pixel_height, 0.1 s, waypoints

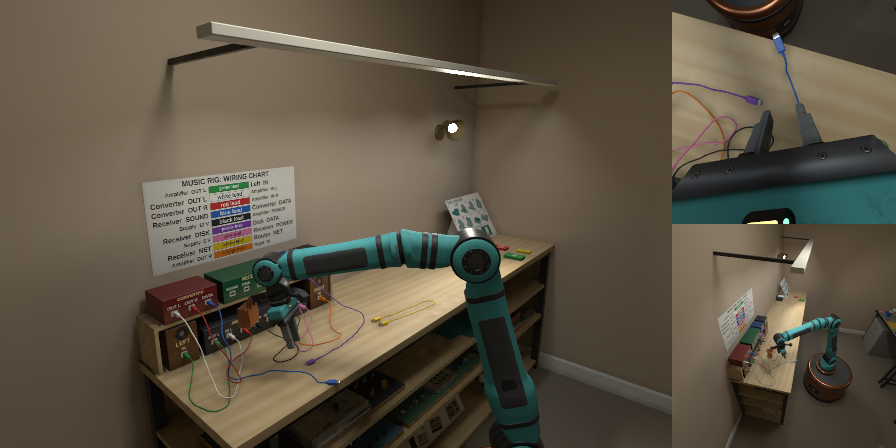R -133 618 1114, 26 96 -7, -28 0 -96, 33. Camera 733, 0 24 97, 100 1 0

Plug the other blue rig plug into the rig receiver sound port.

R328366054495477473500
